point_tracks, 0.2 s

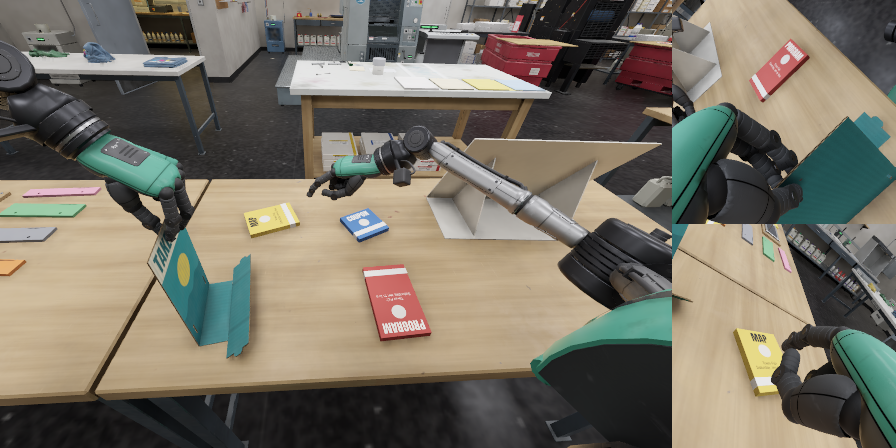R 2 -53 619, -31 66 68, -92 -39 -3, 0, tips 33 78 94, 29 110 121, 6 41 64, -10 38 59, -22 38 55. L -252 9 397, -8 74 67, -100 -5 -6, 0, tips 15 -39 124, 24 -53 125, 5 -49 124, -10 -43 56, -22 -42 51. Base. Camera 493, 3 -76 -65
0: (354.0, 157.3, 0.537)
1: (339.6, 201.8, 0.619)
2: (331.8, 198.4, 0.618)
3: (0.033, 0.078, 0.094)
4: (0.029, 0.110, 0.121)
5: (0.006, 0.041, 0.064)
6: (-0.010, 0.038, 0.059)
7: (-0.022, 0.038, 0.055)
10: (131.4, 156.2, 0.316)
11: (159.6, 228.4, 0.396)
12: (173.4, 229.0, 0.397)
13: (0.015, -0.039, 0.124)
14: (0.024, -0.053, 0.125)
15: (0.005, -0.049, 0.124)
16: (-0.010, -0.043, 0.056)
17: (-0.022, -0.042, 0.051)
base: (0.000, 0.000, 0.000)

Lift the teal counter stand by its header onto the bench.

0: (347.7, 176.5, 0.540)
1: (332.2, 218.8, 0.619)
2: (324.1, 216.1, 0.615)
5: (0.005, 0.041, 0.064)
6: (-0.010, 0.038, 0.058)
10: (132.9, 157.9, 0.319)
11: (160.3, 229.5, 0.399)
12: (174.1, 230.2, 0.400)
13: (0.015, -0.054, 0.119)
14: (0.023, -0.047, 0.123)
15: (0.005, -0.043, 0.121)
